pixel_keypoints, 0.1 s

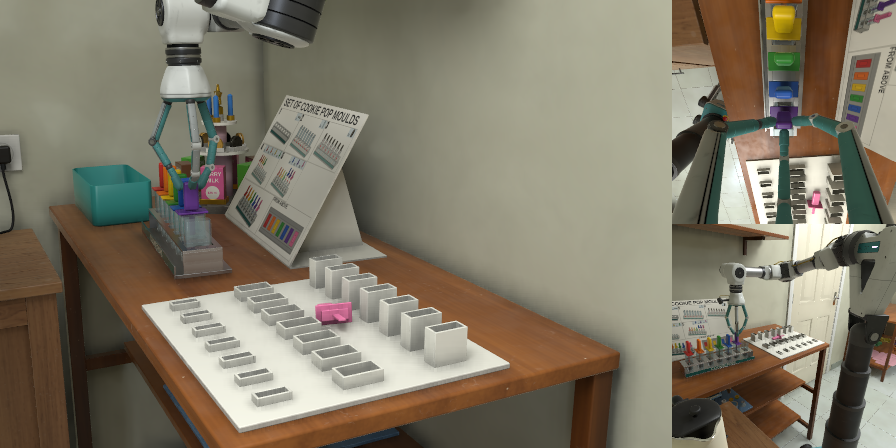R -252 -69 1376, 2 98 21, 99 1 -13, 17, tips 0 -19 199, 17 10 199, -5 3 196. Base. Camera 419, 0 -97 -25

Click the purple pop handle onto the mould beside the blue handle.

R351337501349440500361440501t500522492i475477487m515491492 B500500500
